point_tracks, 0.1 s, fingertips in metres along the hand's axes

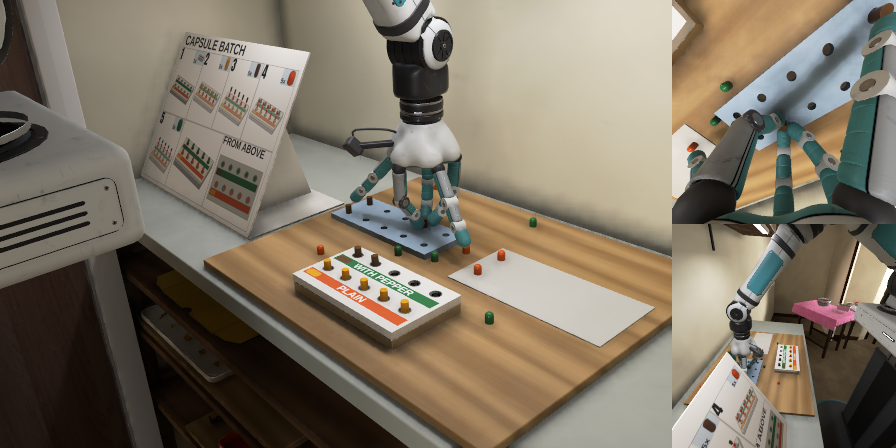R 130 -11 996, 8 91 41, 79 -31 53, 6, tips 0 -11 147, 112 -37 130, 7 8 147, -7 8 147, -111 -36 131. Base. Camera 451, -8 -91 -41
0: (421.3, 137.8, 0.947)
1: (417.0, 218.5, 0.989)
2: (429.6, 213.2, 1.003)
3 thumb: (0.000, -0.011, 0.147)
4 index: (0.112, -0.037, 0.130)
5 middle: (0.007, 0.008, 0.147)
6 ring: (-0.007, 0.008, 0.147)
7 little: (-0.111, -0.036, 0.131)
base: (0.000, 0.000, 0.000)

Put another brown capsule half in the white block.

0: (421.6, 137.1, 0.947)
1: (418.7, 217.2, 0.991)
2: (428.5, 213.1, 1.002)
3 thumb: (0.000, -0.002, 0.141)
4 index: (0.105, -0.035, 0.136)
5 middle: (0.002, 0.003, 0.143)
6 ring: (-0.002, 0.001, 0.142)
7 little: (-0.105, -0.034, 0.136)
base: (0.000, 0.000, -0.001)
